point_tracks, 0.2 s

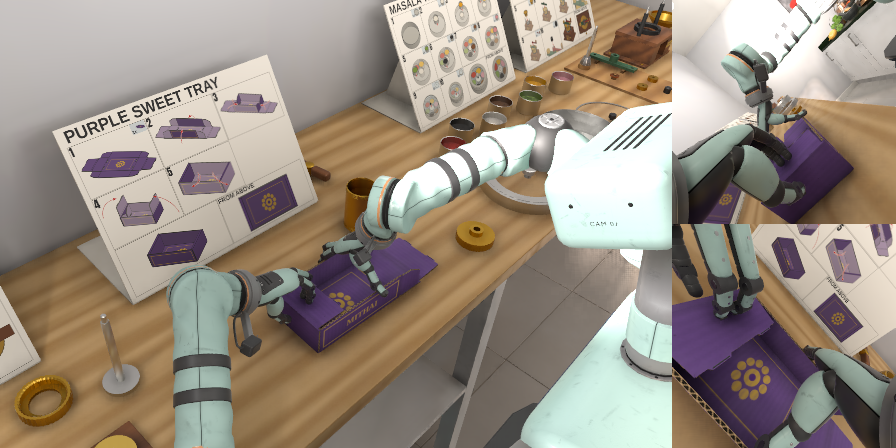R 29 101 1063, 12 86 49, -70 -28 66, 81, tips 14 -32 88, 17 111 89, 3 111 91. L -61 129 974, 24 54 81, -67 69 -27, 31, tips 13 -18 104, 18 -61 105, 4 -62 105. Base. Camera 784, 4 -77 -64
0: (344.5, 221.5, 1.004)
1: (374.4, 293.3, 1.030)
2: (331.6, 272.9, 1.097)
3: (0.014, -0.032, 0.088)
4: (0.017, 0.111, 0.089)
5: (0.003, 0.111, 0.091)
10: (271.0, 268.9, 0.877)
11: (284.2, 318.6, 0.967)
12: (306.8, 294.6, 0.981)
13: (0.013, -0.018, 0.104)
14: (0.018, -0.061, 0.105)
15: (0.004, -0.062, 0.105)
base: (0.000, 0.000, 0.000)

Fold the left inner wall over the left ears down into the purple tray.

0: (344.8, 225.7, 1.009)
1: (374.4, 296.8, 1.037)
2: (331.6, 275.9, 1.102)
3: (0.012, -0.025, 0.093)
4: (0.018, 0.108, 0.091)
5: (0.003, 0.110, 0.090)
10: (275.6, 266.7, 0.884)
11: (287.9, 316.7, 0.973)
12: (310.6, 292.7, 0.987)
13: (0.012, -0.018, 0.105)
15: (0.003, -0.062, 0.105)
